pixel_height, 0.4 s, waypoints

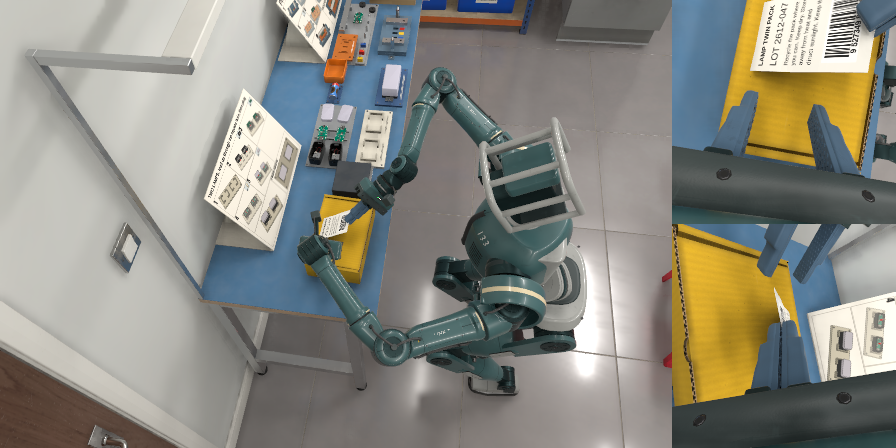R -68 1333 839, -75 51 -42, -60 -79 12, 0. L -136 1358 767, 9 84 53, 98 3 -21, 46. Base. Camera 1480, -7 85 52, 100 8 0

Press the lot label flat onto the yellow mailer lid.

R356226106500501500501 L331228109 B500500500
